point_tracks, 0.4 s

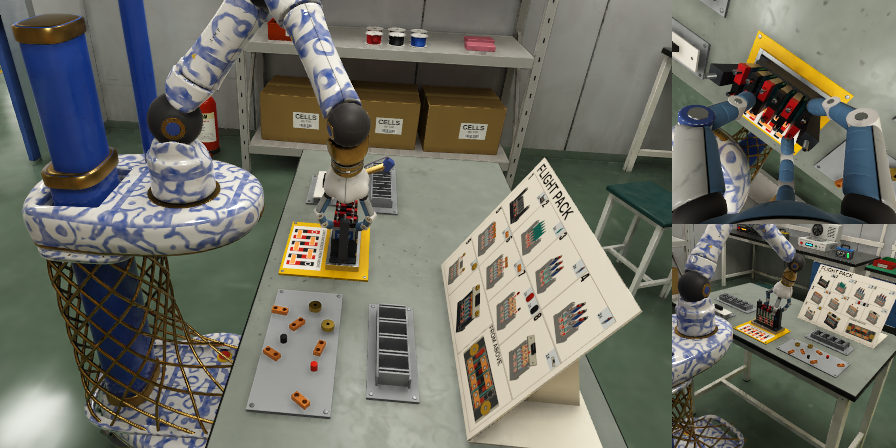R 20 -17 1072, -1 60 80, -9 80 -60, 63, tips 0 -44 146, 29 22 145, -30 23 144. Base. Camera 658, 4 -85 -53
0: (345.9, 176.2, 0.976)
1: (346.1, 199.6, 1.097)
2: (343.1, 230.9, 1.047)
3: (0.000, -0.044, 0.146)
4: (0.029, 0.022, 0.145)
5: (-0.030, 0.023, 0.144)
base: (0.000, 0.000, 0.000)

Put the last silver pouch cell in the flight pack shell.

0: (345.9, 176.1, 0.974)
1: (346.1, 198.9, 1.096)
2: (343.0, 232.0, 1.043)
4: (0.031, 0.026, 0.145)
5: (-0.031, 0.028, 0.145)
